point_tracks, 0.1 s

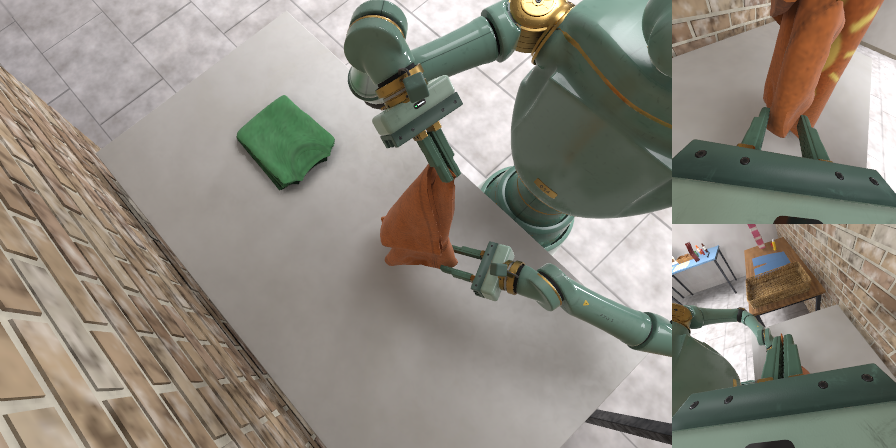R 161 -75 653, 52 82 24, -82 56 -12, 3. L 255 79 1011, -76 -21 61, 43 -87 24, 40. Base. Camera 1979, -6 -30 -95
0: (407.0, 96.3, 0.625)
1: (453.6, 166.1, 0.655)
2: (440.9, 174.8, 0.652)
10: (503.2, 273.5, 0.938)
11: (454.7, 246.5, 1.018)
12: (444.7, 270.4, 1.004)
base: (0.000, 0.000, 0.000)

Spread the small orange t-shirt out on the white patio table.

0: (407.1, 96.2, 0.625)
1: (454.4, 165.7, 0.655)
2: (440.5, 175.1, 0.652)
10: (502.9, 273.7, 0.938)
11: (453.7, 248.7, 1.017)
12: (445.3, 268.6, 1.005)
